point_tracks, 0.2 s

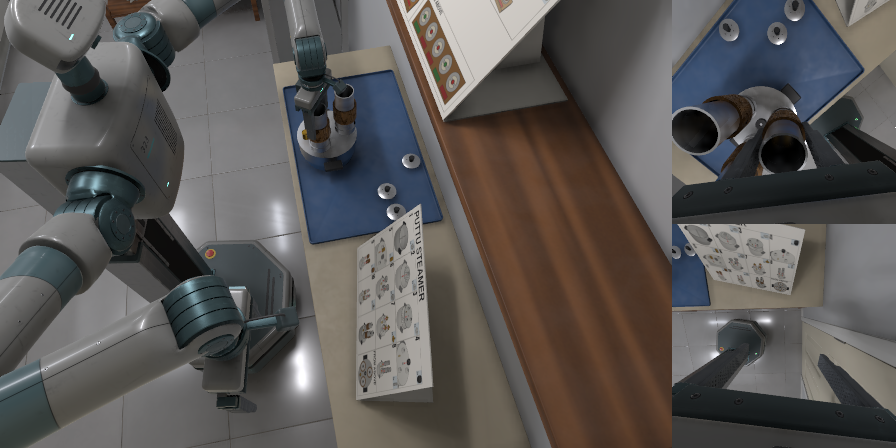R -137 220 721, 3 46 89, 1 89 -46, 128. L -53 -282 1290, 4 46 88, -42 81 -41, 66. Base. Camera 1209, -4 -47 -88
0: (232.4, 343.2, 0.614)
1: (253.4, 314.9, 0.755)
2: (246.3, 409.8, 0.686)
10: (313.5, 94.9, 1.183)
11: (310.1, 135.8, 1.272)
12: (323.2, 114.1, 1.307)
base: (0.000, 0.000, 0.000)

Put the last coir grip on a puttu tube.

0: (232.6, 343.1, 0.614)
1: (253.5, 314.9, 0.755)
2: (246.4, 409.7, 0.686)
10: (313.6, 94.6, 1.183)
11: (308.8, 137.9, 1.268)
12: (324.5, 111.7, 1.311)
